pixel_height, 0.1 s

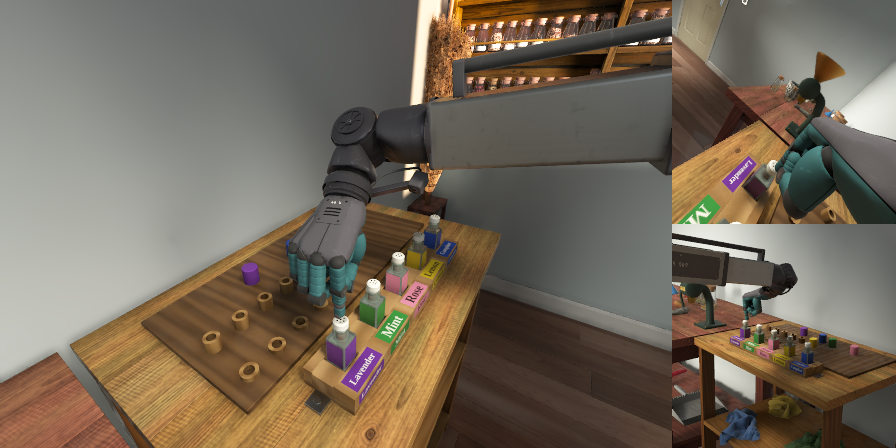R -3 264 286, -3 98 -22, -40 -21 -89, 0, tips 22 45 80, 18 49 119, 6 37 87, -9 31 78, -20 32 71. Camera 367, -1 46 89, 100 2 0

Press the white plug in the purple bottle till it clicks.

R337315092501500500500t499500500i500501500m500500501r500500500l501500500
